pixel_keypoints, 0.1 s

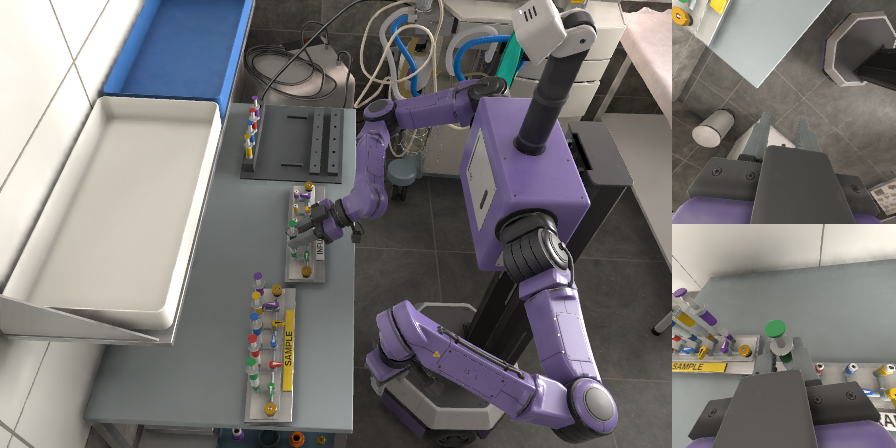R -105 34 1321, -87 42 26, -18 -77 62, 27. L 100 303 1045, -4 63 78, 86 -38 35, 38. Camera 1159, 4 -63 -78

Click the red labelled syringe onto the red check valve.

R507481495466525493463500497 L559691500
